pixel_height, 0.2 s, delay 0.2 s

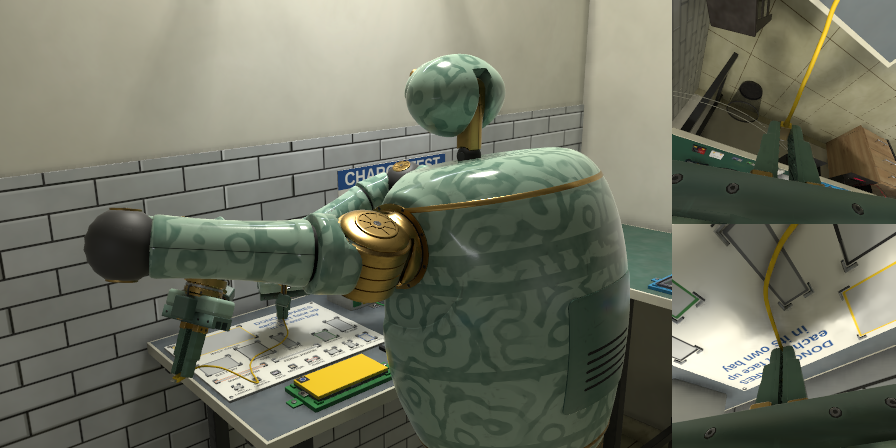R -139 565 1361, -12 89 43, -96 0 -26, 1. L -262 485 948, -25 88 -40, 84 -1 -54, 11. Base. Camera 604, -1 26 97, 100 3 0

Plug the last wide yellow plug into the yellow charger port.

R283319022500500500512 L182367119500500500490 B500500500
